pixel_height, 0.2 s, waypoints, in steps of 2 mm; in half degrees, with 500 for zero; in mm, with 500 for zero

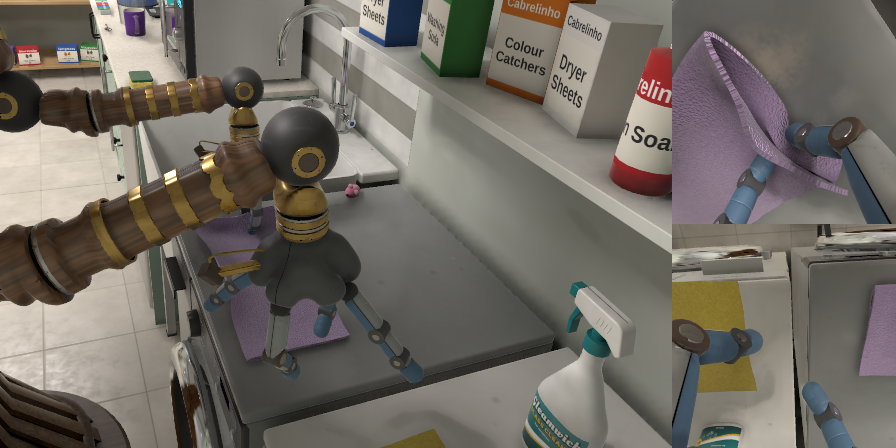R 4 539 590, 8 100 3, 43 -6 90, 61, tips 0 -41 179, 145 0 158, 0 40 179, -144 0 159. L -132 670 1098, 7 99 -15, -39 17 91, 18, tips 0 15 178, 146 0 158, 0 -22 178, -146 0 158. Camera 1540, 4 51 86, 100 -8 0

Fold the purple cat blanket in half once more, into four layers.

R306345500t500500500i500500500m500500500r499500499 L249223434499500499492t500490500i501500499m500498501r501500500
